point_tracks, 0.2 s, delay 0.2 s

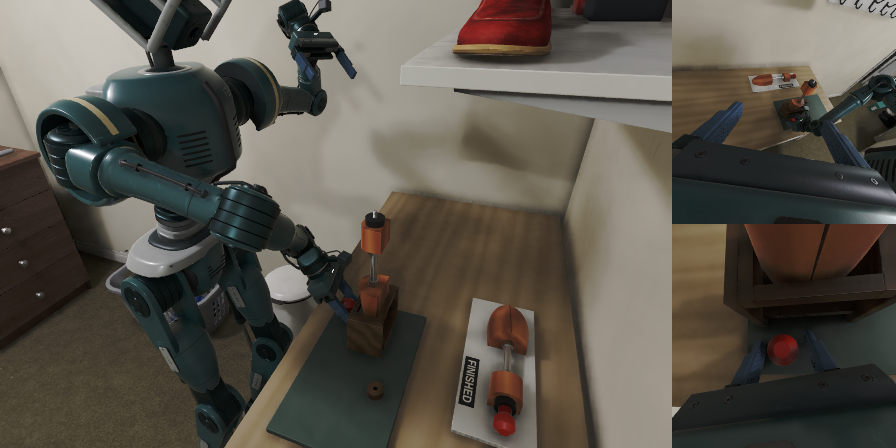R 33 198 938, 56 77 31, -23 50 -84, 54. L -8 -357 944, 48 82 -30, -78 25 -57, 110. Base. Camera 686, -3 -86 -51
0: (319.7, 269.8, 0.901)
1: (352.0, 296.8, 0.969)
2: (345.8, 318.1, 0.907)
10: (308.0, 38.1, 0.980)
11: (309.1, 73.6, 0.907)
12: (352.2, 71.6, 0.981)
base: (0.000, 0.000, 0.000)

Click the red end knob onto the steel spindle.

0: (319.7, 269.8, 0.901)
1: (349.9, 303.9, 0.947)
2: (348.1, 310.3, 0.929)
